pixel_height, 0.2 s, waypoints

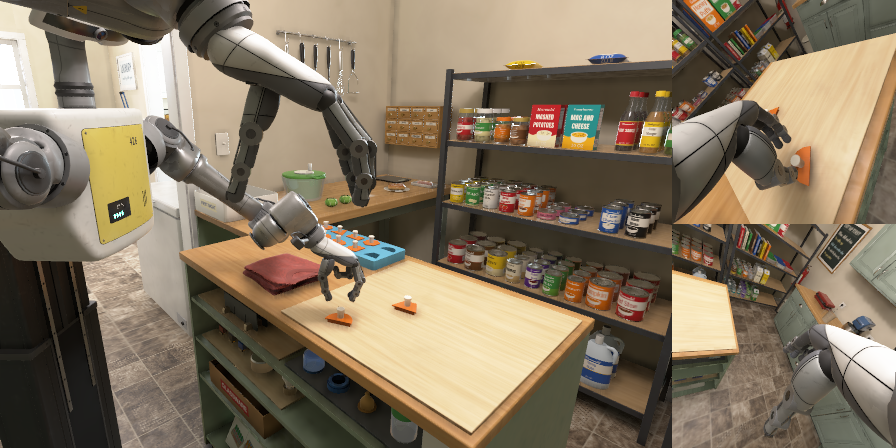R -38 80 393, 0 100 0, 100 0 -2, 104, tips 9 -10 133, 25 112 135, 7 113 135, -11 113 131. L 13 433 865, 0 100 0, -99 0 -16, 38, tips 14 -23 134, 26 -78 135, 7 -77 136, -11 -44 71. Base. Camera 515, 0 28 96, 100 0 0

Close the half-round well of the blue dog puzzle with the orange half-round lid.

R297188436500500500500 L339294081500500500501t500500500i500500500m500500500r500500500 B499500500
